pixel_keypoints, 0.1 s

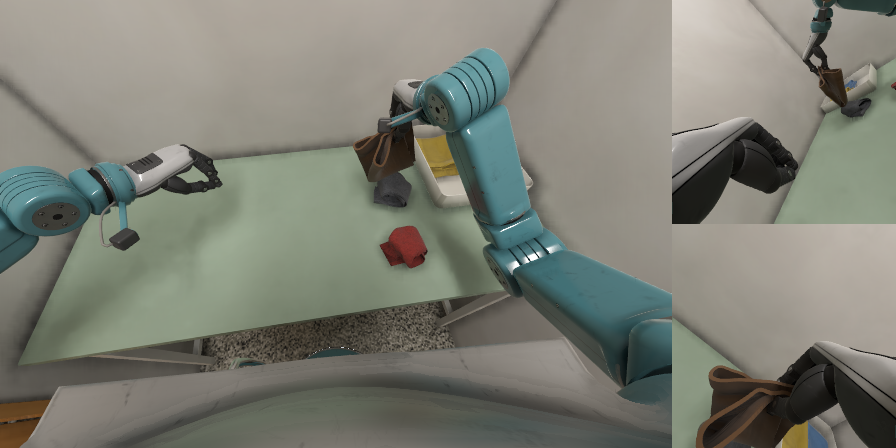R 123 -198 502, -3 29 96, -7 -95 29, 5, tips 14 29 125, 21 48 125, 4 49 126. L -245 -82 480, 27 14 95, -51 86 2, 0, tips 13 -42 123, 23 -50 125, 4 -50 126. Base. Head -5 58. Camera 1350, 0 -53 -85

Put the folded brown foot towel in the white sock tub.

R589275513568356512566345508t505540483i497479489m502487493 Lt500500499i500501499m500501499 B500500500
